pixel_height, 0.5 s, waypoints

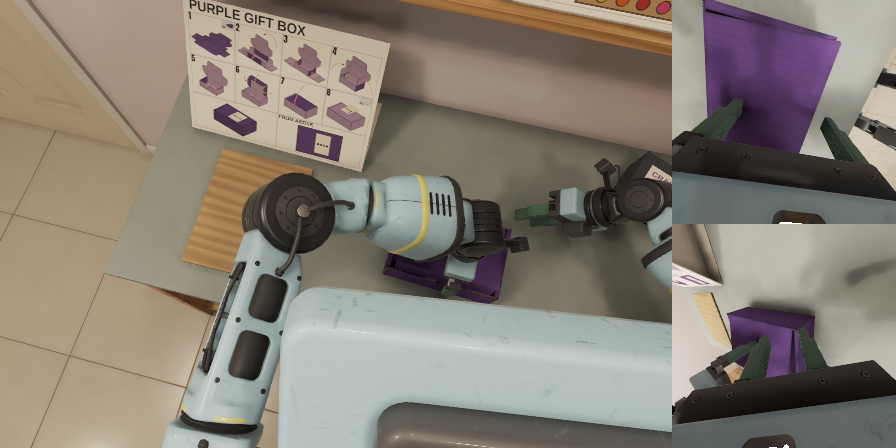R 380 845 295, -57 81 14, 81 58 -9, 40. L 235 875 213, 7 100 -1, -28 1 -96, 110. Base. Camera 977, 0 95 32, 100 0 0

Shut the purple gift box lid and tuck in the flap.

R569231157518477446500 L451264088499500500500 B500500500
